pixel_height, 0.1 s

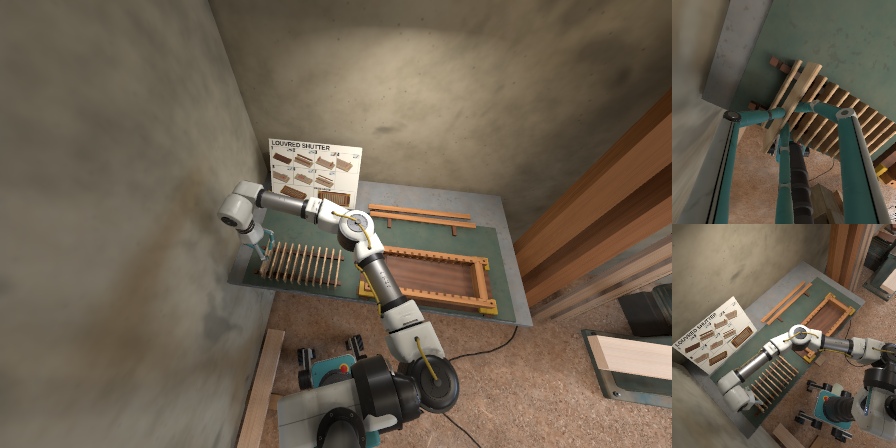R -279 878 385, 6 100 0, 99 -6 -14, 18, tips 0 -4 199, 18 11 200, -17 12 199. Base. Camera 998, 0 86 51, 100 0 0

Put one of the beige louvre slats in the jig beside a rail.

R285253127500500506497t500511495i500493499m502493499 B500500500
